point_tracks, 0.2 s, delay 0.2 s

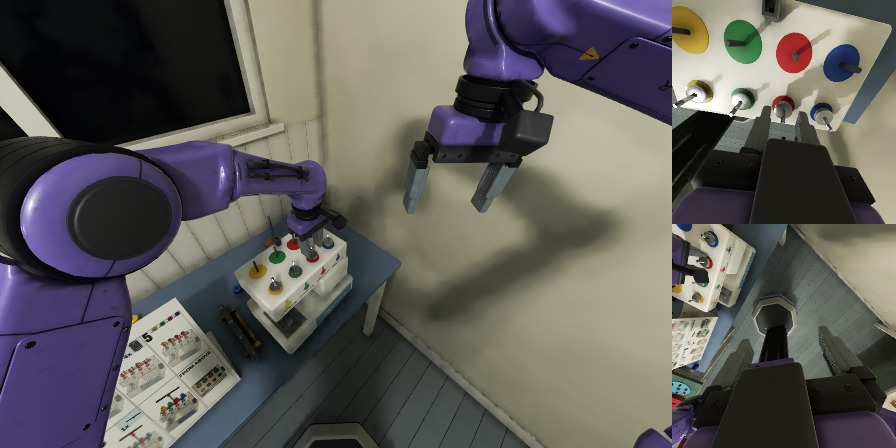R 160 -33 326, 0 73 68, 100 -2 2, 94. L -67 62 614, 0 73 68, 65 -52 55, 36. Base. Camera 1466, 0 -73 -68
0: (481.9, 112.1, 0.244)
1: (405.9, 200.9, 0.325)
2: (483.4, 199.5, 0.327)
10: (306.9, 212.3, 0.532)
11: (317.8, 239.9, 0.629)
12: (303.1, 251.7, 0.598)
base: (0.000, 0.000, 0.000)

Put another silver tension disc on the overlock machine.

0: (482.3, 112.1, 0.243)
1: (406.1, 201.0, 0.324)
2: (483.7, 199.7, 0.327)
10: (274.1, 200.0, 0.508)
11: (290.2, 230.3, 0.607)
12: (274.5, 242.9, 0.574)
